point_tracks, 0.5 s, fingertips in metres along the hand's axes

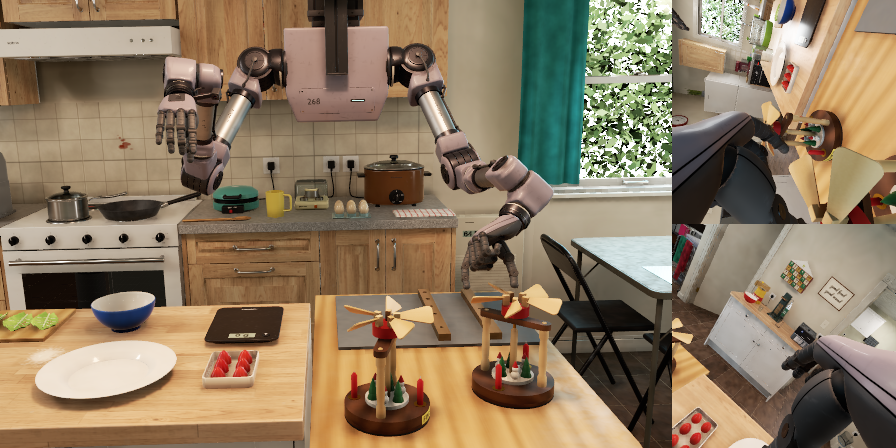R -306 -148 1334, 7 100 -4, 18 -5 -98, 96, tips 15 -12 123, 26 105 124, 5 106 125, -16 106 122, -40 102 103. L 311 116 1289, 0 90 -43, 100 2 4, 54, tips 15 1 124, 25 -93 126, 5 -43 74, -11 -40 65, -27 -37 59. Base. Camera 1485, -2 -98 -21
0: (184.5, 95.1, 1.338)
1: (189.2, 156.4, 1.391)
2: (186.4, 147.4, 1.277)
3 thumb: (0.015, -0.012, 0.123)
4 index: (0.026, 0.105, 0.124)
5 middle: (0.005, 0.106, 0.125)
6 ring: (-0.016, 0.106, 0.122)
7 little: (-0.040, 0.102, 0.103)
10: (483.4, 226.4, 1.341)
11: (507.5, 280.8, 1.291)
12: (471.2, 280.2, 1.288)
13 thumb: (0.015, 0.001, 0.124)
14 index: (0.025, -0.093, 0.126)
15 middle: (0.005, -0.043, 0.074)
16 ring: (-0.011, -0.040, 0.065)
17 little: (-0.027, -0.037, 0.059)
base: (0.000, 0.000, 0.000)

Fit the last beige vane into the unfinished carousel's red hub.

0: (184.5, 95.2, 1.339)
1: (189.2, 156.4, 1.391)
2: (186.4, 147.5, 1.277)
10: (467.5, 196.1, 1.436)
11: (489.4, 245.7, 1.386)
12: (455.5, 245.0, 1.383)
16 ring: (-0.011, -0.040, 0.066)
